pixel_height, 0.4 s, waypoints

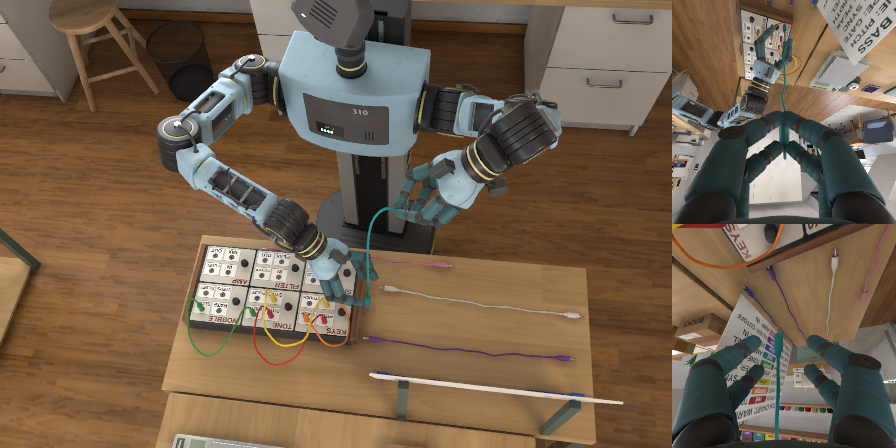R -41 1176 499, 59 74 -32, 47 0 88, 47, tips 19 -32 131, 19 31 131, -19 31 131, -19 -31 131. L 53 853 491, -66 75 -8, 12 0 -99, 0, tips 19 4 131, 19 -7 132, -19 -8 130, -19 9 130. Base. Camera 1383, -7 87 48, 100 8 0

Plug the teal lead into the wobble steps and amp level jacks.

R367293210500499500488t500505499i500493499m500493499r500507499 L410209530t500491496i500515493m500510495r500490496
